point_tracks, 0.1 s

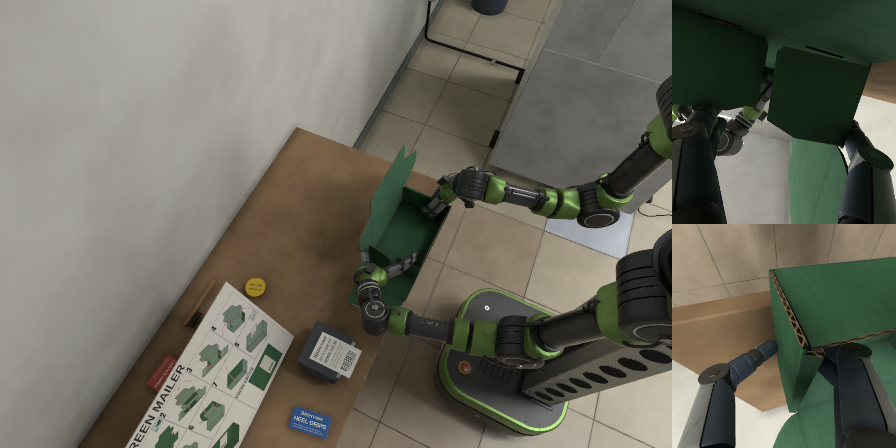R 292 -56 1407, -45 43 78, -40 68 -61, 16, tips 0 -15 142, 12 18 145, -12 17 144. L 156 71 1291, 52 -64 57, -85 -35 39, 126, tips 0 74 146, 12 -73 147, -12 -72 147. Base. Camera 2043, -1 -48 -88
0: (452.1, 186.4, 1.314)
1: (428.9, 201.6, 1.418)
2: (425.8, 209.1, 1.397)
3: (0.000, -0.015, 0.142)
4: (0.012, 0.018, 0.145)
5: (-0.012, 0.017, 0.144)
10: (369.1, 276.6, 1.222)
11: (366.6, 238.2, 1.319)
12: (412.0, 256.9, 1.262)
13: (0.000, 0.074, 0.146)
14: (0.012, -0.073, 0.147)
15: (-0.012, -0.072, 0.147)
base: (0.000, 0.000, 0.000)

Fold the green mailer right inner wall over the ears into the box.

0: (453.4, 184.1, 1.322)
1: (428.1, 203.3, 1.415)
2: (426.6, 206.9, 1.401)
3: (0.000, -0.009, 0.140)
4: (0.012, 0.010, 0.143)
5: (-0.012, 0.010, 0.143)
10: (370.3, 277.7, 1.228)
11: (367.6, 239.0, 1.323)
12: (412.7, 258.5, 1.271)
13: (0.000, 0.072, 0.145)
14: (0.012, -0.071, 0.147)
15: (-0.012, -0.072, 0.146)
